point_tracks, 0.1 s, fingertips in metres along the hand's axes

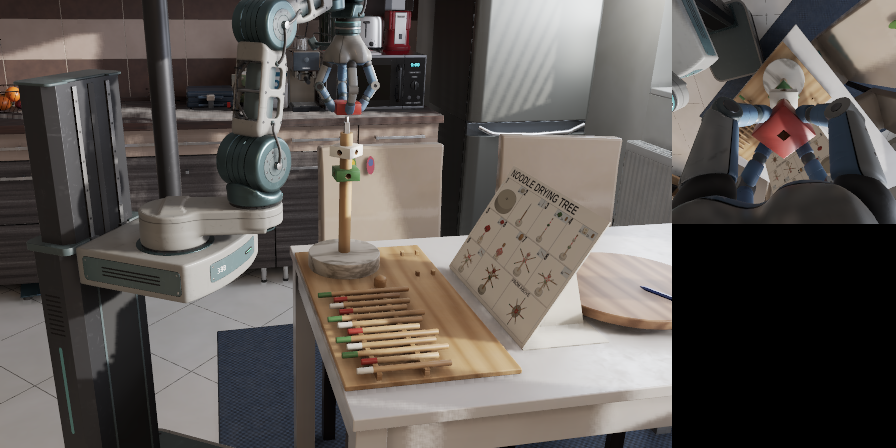R 25 -278 1575, -1 94 34, 98 -6 18, 47, tips 0 -33 156, 33 0 156, 0 32 156, -33 0 156. Base. Camera 1439, 1 -94 -34
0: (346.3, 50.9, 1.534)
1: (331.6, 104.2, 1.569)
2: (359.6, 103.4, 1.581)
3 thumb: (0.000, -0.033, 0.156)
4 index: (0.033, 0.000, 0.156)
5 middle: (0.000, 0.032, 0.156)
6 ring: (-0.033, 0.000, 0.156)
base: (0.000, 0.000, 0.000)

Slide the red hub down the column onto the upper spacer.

0: (346.8, 52.3, 1.535)
1: (335.2, 105.4, 1.571)
2: (357.0, 104.9, 1.580)
3 thumb: (0.000, -0.022, 0.152)
4 index: (0.012, 0.000, 0.148)
5 middle: (0.000, 0.012, 0.148)
6 ring: (-0.012, 0.000, 0.148)
